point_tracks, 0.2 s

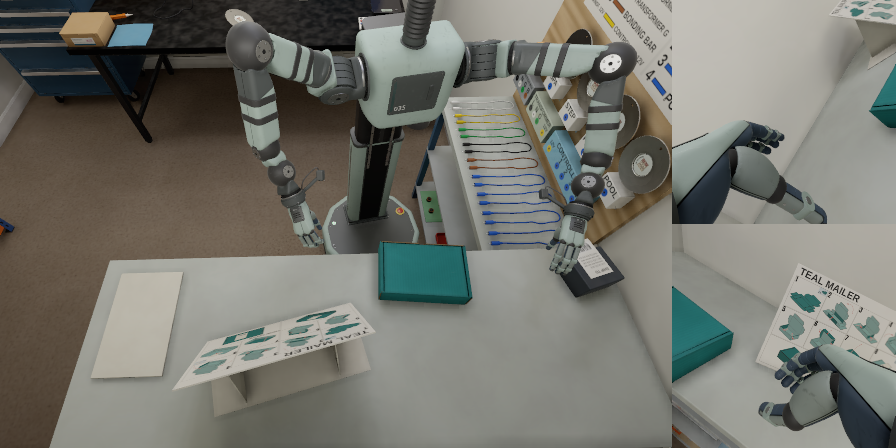R -46 28 957, 42 43 80, 6 86 -50, 30, tips 12 18 105, 18 61 106, 4 61 105, -11 61 102. L 567 87 909, -17 81 57, 35 -49 80, 81, tips 13 10 103, 18 -89 104, 4 -90 105, -11 -90 102. Base. Camera 1874, 0 -50 -86
0: (296.4, 213.2, 0.861)
1: (318.0, 225.1, 0.970)
2: (318.6, 241.2, 0.945)
3: (0.012, 0.018, 0.105)
4: (0.018, 0.061, 0.106)
5: (0.004, 0.061, 0.105)
6: (-0.011, 0.061, 0.102)
10: (576.9, 219.2, 0.841)
11: (548.3, 245.9, 0.949)
12: (554.0, 267.7, 0.869)
13: (0.013, 0.010, 0.103)
14: (0.018, -0.089, 0.104)
15: (0.004, -0.090, 0.105)
16: (-0.011, -0.090, 0.102)
base: (0.000, 0.000, 0.000)

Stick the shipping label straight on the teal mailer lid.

0: (296.3, 213.6, 0.861)
1: (317.9, 225.3, 0.970)
2: (318.5, 241.5, 0.945)
10: (576.7, 219.5, 0.841)
11: (548.1, 246.1, 0.949)
12: (553.8, 268.0, 0.869)
13: (0.013, 0.010, 0.104)
base: (-0.016, -0.015, 0.108)
